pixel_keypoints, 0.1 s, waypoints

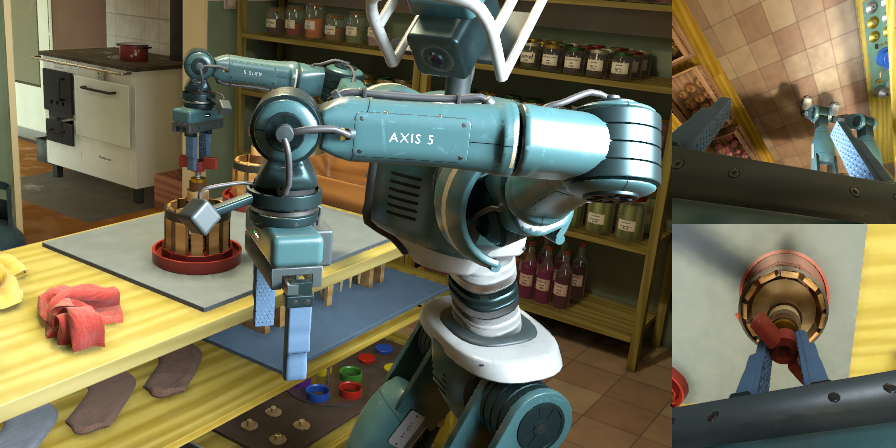R -292 -129 1774, -6 95 30, -52 23 -83, 27. L -56 110 807, -6 95 29, -31 -30 90, 110. Base. Camera 1446, 6 -95 -29

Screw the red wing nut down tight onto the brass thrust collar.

R363325500367409491357408510 L446491500 B500500500
